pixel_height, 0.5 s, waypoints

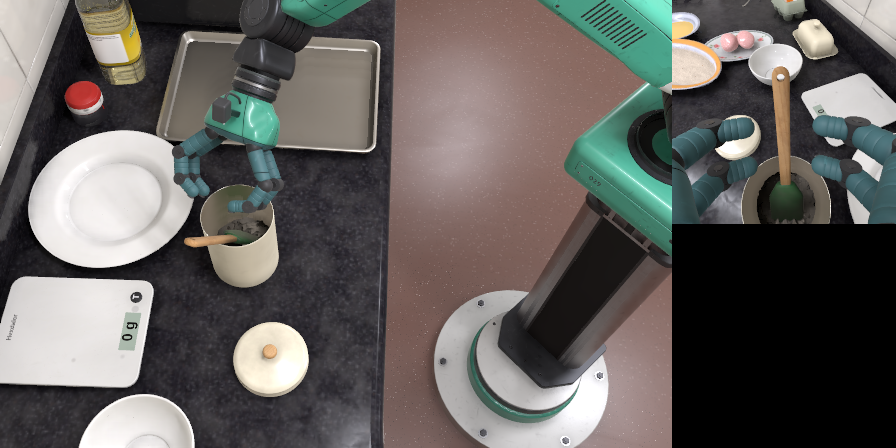R -144 781 488, -32 60 -73, -92 -1 40, 43, tips 18 -29 132, 18 30 132, -18 30 133, -18 -30 132. Camera 1002, 1 86 51, 100 -2 0

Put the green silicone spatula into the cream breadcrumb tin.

R235140277527500488534t500481516i500516515m500515515r500485515
